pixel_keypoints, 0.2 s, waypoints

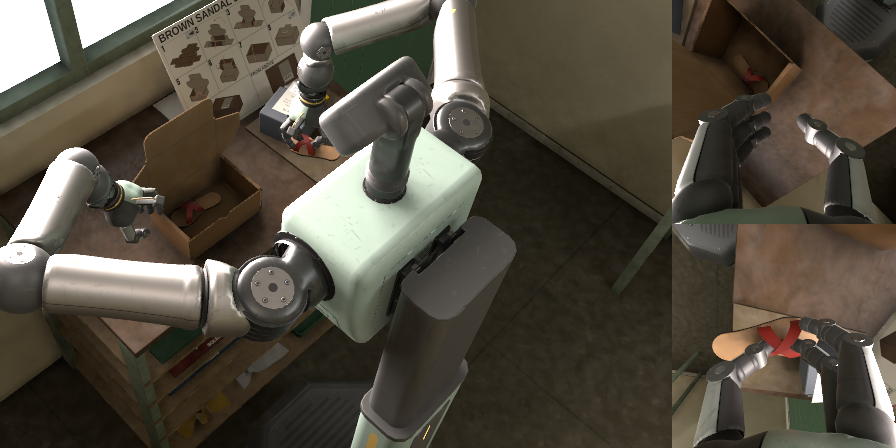R -70 -196 1823, -12 55 83, -91 -39 13, 10, tips 0 -19 144, 23 26 146, 0 9 146, -23 29 146. L -395 -8 1606, 22 29 93, -12 96 -26, 30, tips 0 25 145, 23 -23 146, 0 -23 146, -23 -23 147. Base. Camera 2348, 8 -58 -81

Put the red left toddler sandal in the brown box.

R467323497468376497460373495t500506498i500497499m500494498r500496499 L283466500308508500313478499t500500500i500500500m500500500r500499500
